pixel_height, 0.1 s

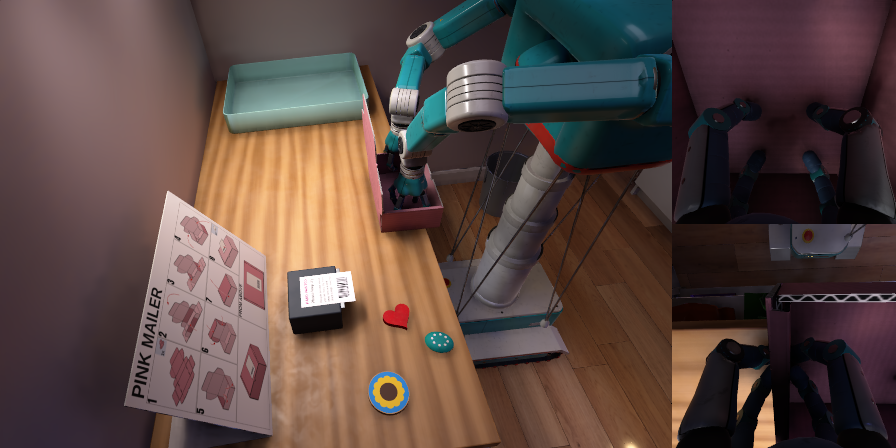R 144 768 907, -1 100 2, -65 1 -76, 16, tips 0 -14 118, 15 0 118, 0 15 118, -14 0 119. L 154 780 743, 0 100 0, 64 0 77, 60, tips 0 37 124, 37 0 123, 0 -36 123, -37 0 123. Base. Camera 795, -4 75 66, 100 6 0

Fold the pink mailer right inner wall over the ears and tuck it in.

R397165028500500500485t500509494i490497495m498488494r518497488 L407210003499500500501t500501500i510500503m500499500r499500501 B500500500
